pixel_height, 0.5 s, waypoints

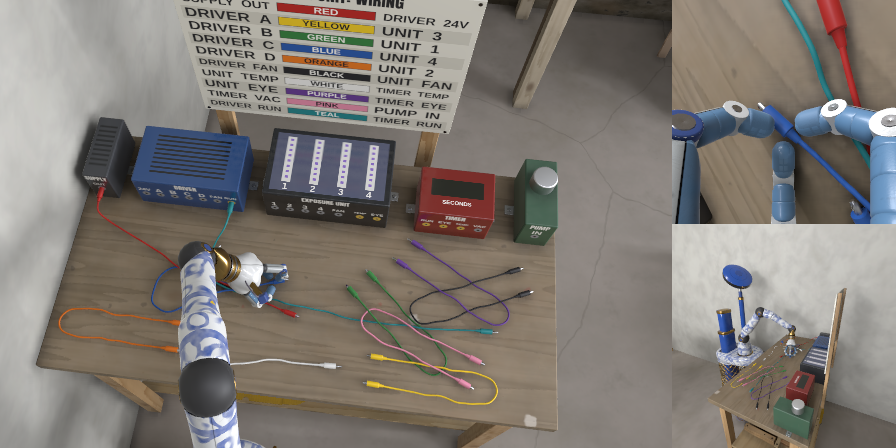R -133 1470 526, 56 82 11, -80 57 -17, 19, tips 0 -17 133, 17 8 133, -15 8 133. Base. Camera 1478, 0 91 42, 100 0 0

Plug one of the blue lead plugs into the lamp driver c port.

R275280005500500500484t500507500i493497500m508496500 B500500500
